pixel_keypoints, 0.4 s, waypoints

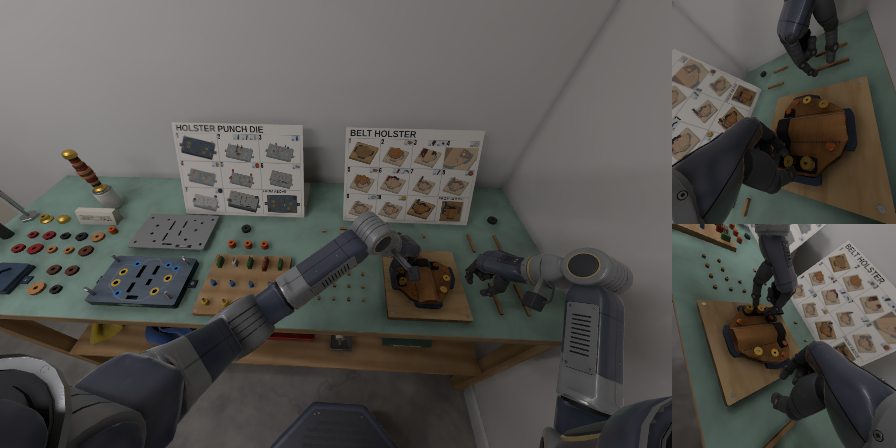R 353 155 626, 0 67 74, -57 -61 55, 12, tips 15 28 124, 15 65 125, 7 43 74, -10 40 66, -22 39 59. L 177 122 683, 1 67 74, -85 40 -35, 7, tips 15 -31 124, 15 -62 125, 6 -43 74, -10 -40 66, -21 -39 59. Base. Head 3 48. Camera 640, 0 -67 -74

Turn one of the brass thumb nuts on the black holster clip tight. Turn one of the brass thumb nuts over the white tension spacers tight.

R662549502643596505635585498t500500500i500500500m500500500r500500499l501500500 L573523503560563512566564494t502482494i503517494m500500495r500500495l501499495 B500500500 E501500
